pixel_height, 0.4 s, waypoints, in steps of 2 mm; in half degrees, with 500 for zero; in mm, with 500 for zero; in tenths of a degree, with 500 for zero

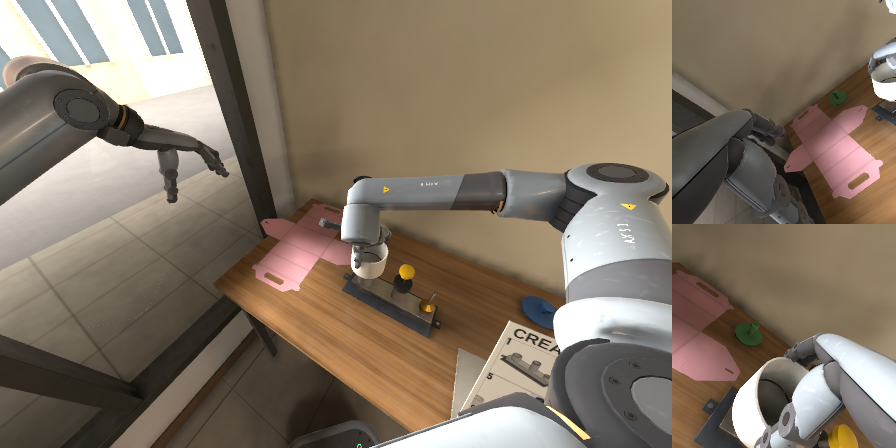R 89 497 415, -1 100 2, 54 -1 84, 93, tips 16 -8 123, 28 100 124, 6 103 125, -17 98 121. L -299 270 414, 0 100 0, -52 0 -86, 96, tips 17 13 122, 29 -106 123, 6 -107 125, -18 -107 121. Base. Camera 1504, 0 69 73, 100 0 0

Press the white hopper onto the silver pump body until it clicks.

R366248505501499500503t500498500i500502501m500503499r500502500 L197182617500500500500 B500500500
